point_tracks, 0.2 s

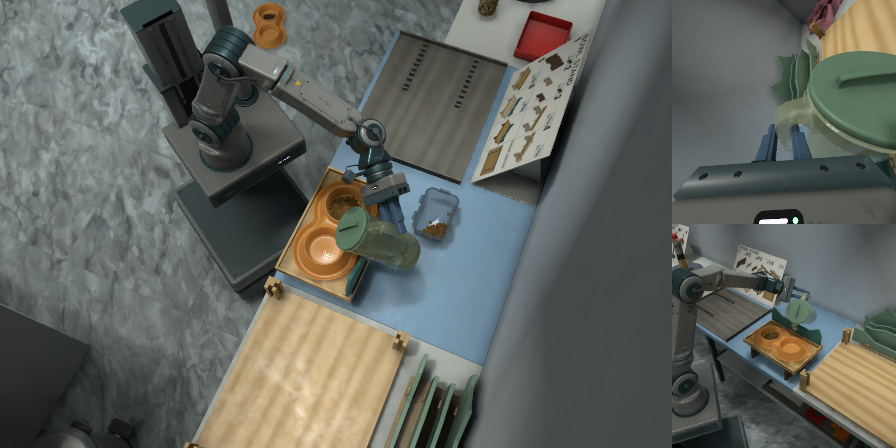R 139 14 1308, 30 95 -3, -60 21 77, 18. Base. Camera 1502, -4 -39 -92
0: (379.9, 179.0, 1.312)
1: (401.8, 227.4, 1.294)
2: (390.4, 230.9, 1.323)
base: (0.000, 0.000, 0.000)

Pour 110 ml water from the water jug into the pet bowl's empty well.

0: (379.7, 178.4, 1.311)
1: (398.9, 227.7, 1.299)
2: (392.8, 229.5, 1.315)
